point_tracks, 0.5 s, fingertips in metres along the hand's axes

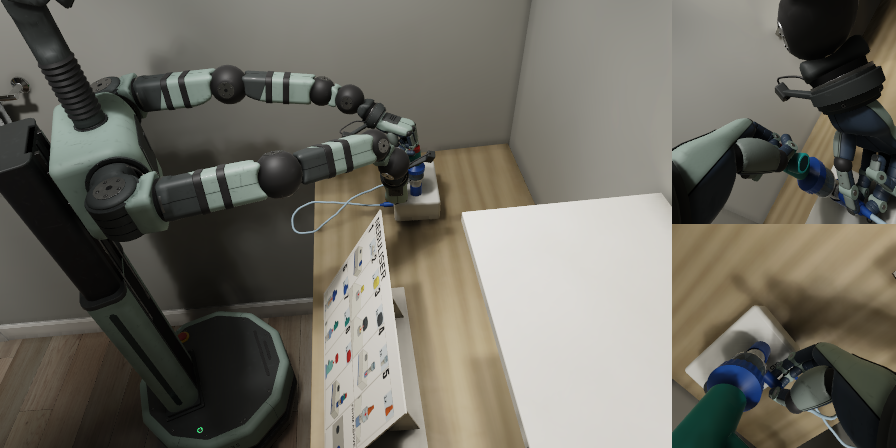R 165 -106 1274, 10 -36 93, 9 93 35, 7, tips 9 30 103, 21 50 105, 4 48 106, -8 36 47. L 186 -171 1214, 46 72 51, -79 7 61, 0, tips 29 -55 86, 17 -35 53, 5 -34 54, -8 -32 50. Base. Camera 1755, -12 -70 -70
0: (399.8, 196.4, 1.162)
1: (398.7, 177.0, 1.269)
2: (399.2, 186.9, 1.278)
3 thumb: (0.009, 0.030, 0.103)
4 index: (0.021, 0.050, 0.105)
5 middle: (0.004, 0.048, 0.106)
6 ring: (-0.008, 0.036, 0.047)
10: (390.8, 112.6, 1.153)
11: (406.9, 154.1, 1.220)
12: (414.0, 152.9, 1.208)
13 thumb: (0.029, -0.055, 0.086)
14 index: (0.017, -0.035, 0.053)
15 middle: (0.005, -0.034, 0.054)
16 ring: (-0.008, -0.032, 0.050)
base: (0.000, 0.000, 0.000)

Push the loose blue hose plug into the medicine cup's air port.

0: (404.5, 195.1, 1.159)
1: (403.9, 176.5, 1.265)
2: (404.3, 183.9, 1.273)
3 thumb: (0.015, 0.050, 0.095)
4 index: (0.018, 0.038, 0.101)
5 middle: (0.004, 0.036, 0.100)
10: (391.7, 120.0, 1.166)
11: (406.1, 161.3, 1.234)
12: (413.3, 160.3, 1.222)
15 middle: (0.005, -0.032, 0.053)
